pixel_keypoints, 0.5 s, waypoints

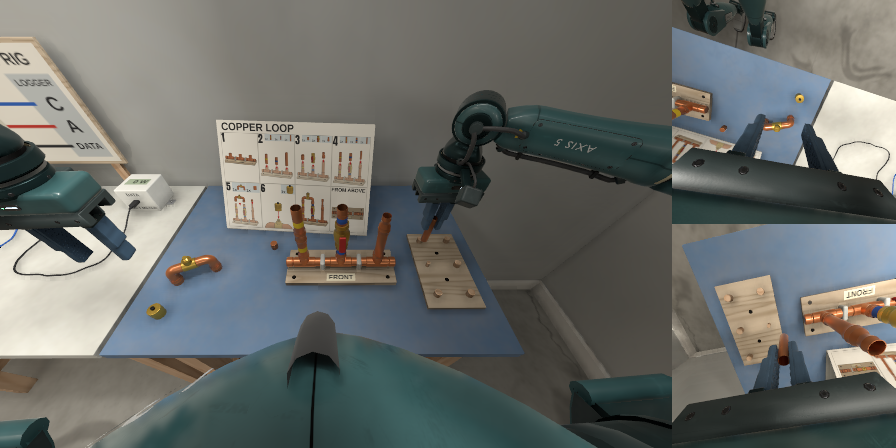R 199 -2 465, -2 70 71, -100 2 -4, 14. L -339 40 325, -1 69 72, -100 4 -5, 52. Base. Head -4 46. Camera 501, 0 -69 -72

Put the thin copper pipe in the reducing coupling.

R583309265569425310557425311 L183437499 B500500500 E500500
